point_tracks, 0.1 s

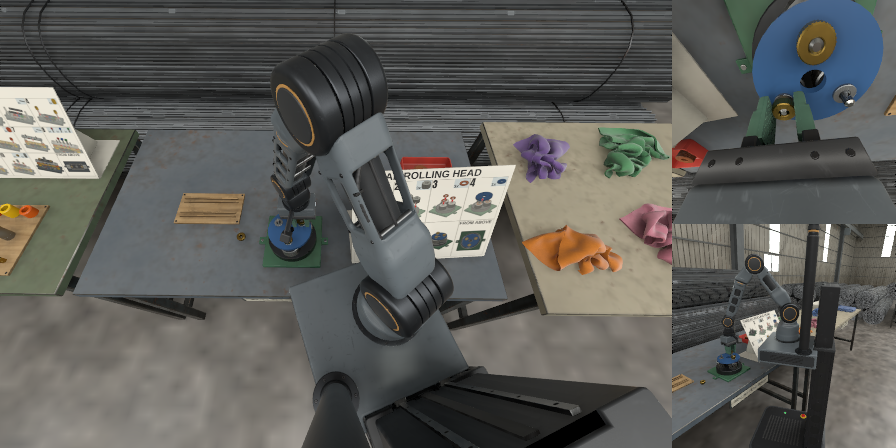R -102 -12 778, 1 46 89, -100 -1 1, 25. Base. Head -20 63. Camera 800, 0 -46 -89
0: (294.3, 196.3, 0.671)
1: (307.9, 218.9, 0.777)
2: (292.4, 218.8, 0.778)
base: (0.000, 0.000, 0.000)
head: (-0.351, 1.095)

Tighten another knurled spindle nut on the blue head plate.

0: (294.4, 196.2, 0.671)
1: (303.0, 220.4, 0.775)
2: (297.2, 217.3, 0.780)
head: (-0.350, 1.092)
